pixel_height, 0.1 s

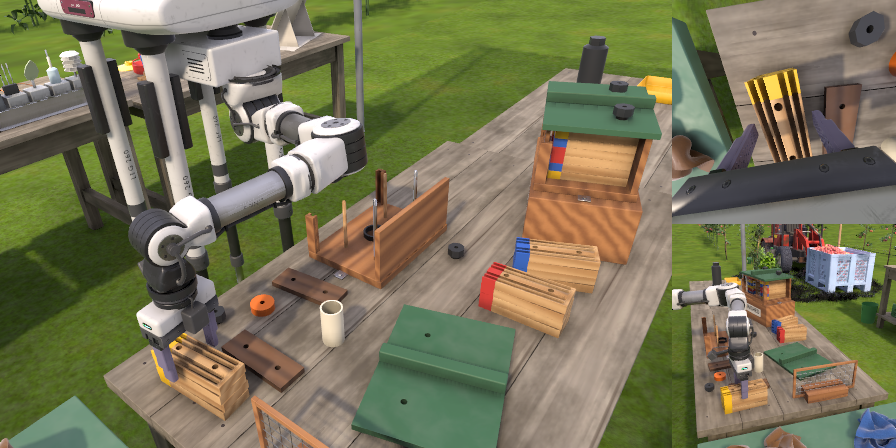R -258 601 585, 0 100 0, 55 0 84, 76. Base. Camera 672, -3 53 85, 100 5 0

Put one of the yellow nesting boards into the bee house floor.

R191354071500500500471 B500500500
